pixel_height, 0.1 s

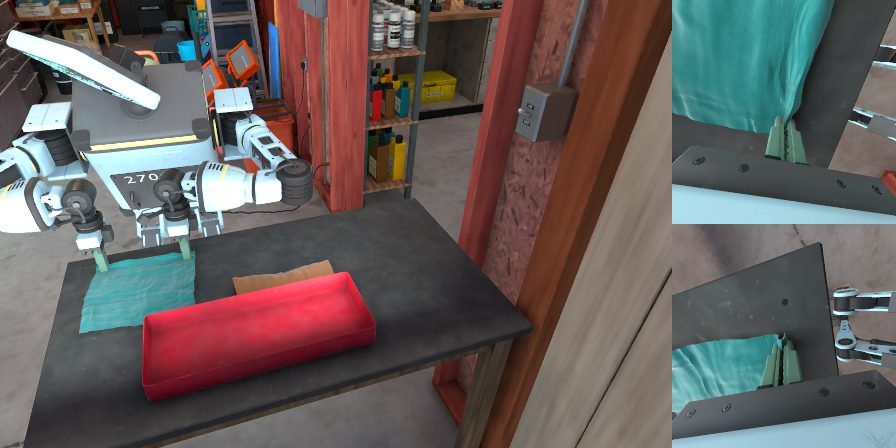R -619 769 927, 1 100 -4, -26 4 96, 2. L -413 769 977, 1 100 -4, -24 4 97, 2. Base. Camera 782, 0 57 82, 100 0 0

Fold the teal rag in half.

R103265011500500500502 L186253012500500500501 B500500500
